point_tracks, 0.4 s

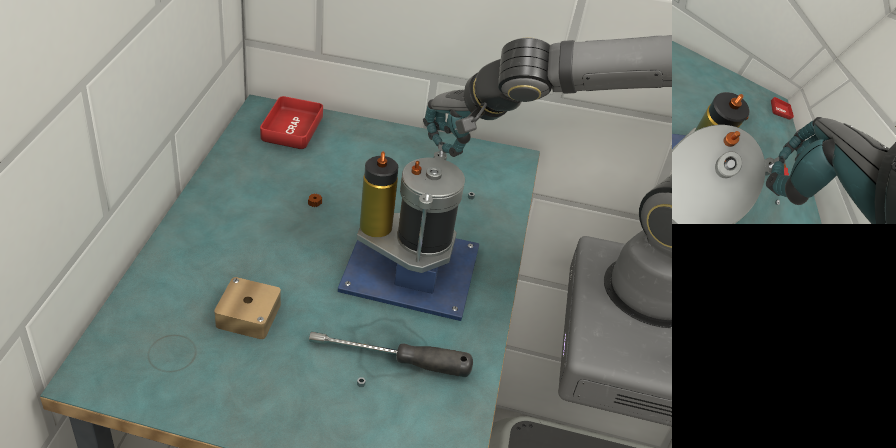R 154 -111 1206, -6 73 68, -56 -59 58, 2, tips 16 27 91, 16 45 92, 5 38 52. Base. Camera 901, 4 -75 -66
0: (453.8, 76.3, 1.124)
1: (445.4, 150.6, 1.199)
2: (435.8, 142.4, 1.212)
3: (0.016, 0.027, 0.091)
4: (0.016, 0.045, 0.092)
5: (0.005, 0.038, 0.052)
base: (0.000, 0.000, 0.000)

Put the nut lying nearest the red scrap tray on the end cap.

0: (449.8, 81.1, 1.128)
1: (444.4, 153.7, 1.205)
2: (435.7, 146.4, 1.217)
3: (0.017, 0.033, 0.088)
4: (0.017, 0.039, 0.088)
